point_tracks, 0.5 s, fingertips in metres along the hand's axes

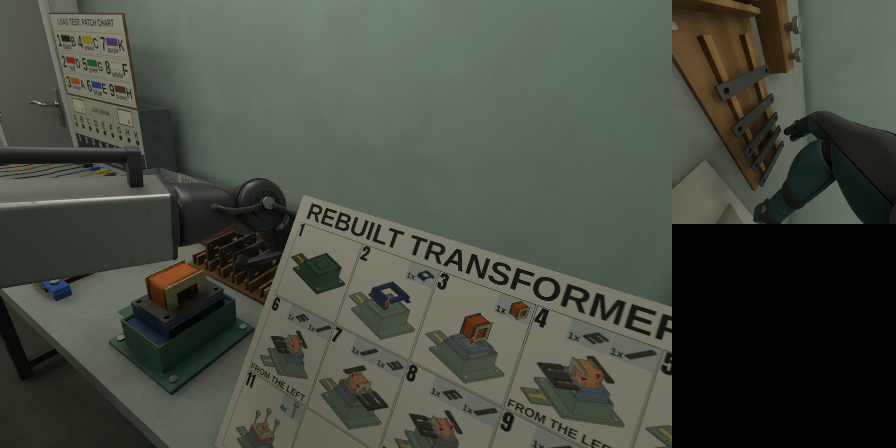R 37 134 527, 49 87 -6, 52 -24 82, 93, tips 15 -10 122, 24 104 119, 6 105 123, -8 31 79, -18 32 70. Base. Camera 402, 8 -90 -42
0: (321.7, 241.4, 0.534)
1: (340.8, 326.7, 0.480)
2: (374.3, 294.1, 0.574)
3 thumb: (0.015, -0.010, 0.122)
4 index: (0.024, 0.104, 0.119)
5 middle: (0.006, 0.105, 0.123)
6 ring: (-0.008, 0.031, 0.079)
7 little: (-0.018, 0.032, 0.070)
base: (0.000, 0.000, 0.000)

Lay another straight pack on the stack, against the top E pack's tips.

0: (341.7, 265.6, 0.556)
1: (379.8, 341.7, 0.489)
2: (403.2, 305.9, 0.585)
6 ring: (-0.008, 0.031, 0.078)
7 little: (-0.018, 0.033, 0.071)
